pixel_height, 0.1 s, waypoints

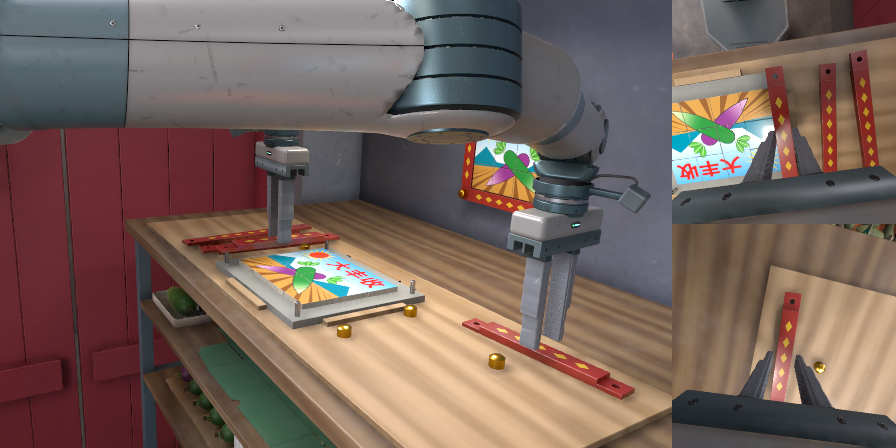R 282 309 699, 0 100 0, -81 0 -59, 40. L -93 286 1053, 0 100 0, -52 0 85, 29. Base. Camera 350, 1 24 97, 100 -4 0

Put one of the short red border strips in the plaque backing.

R541333041500500500500 L278235059500499500471 B499500500
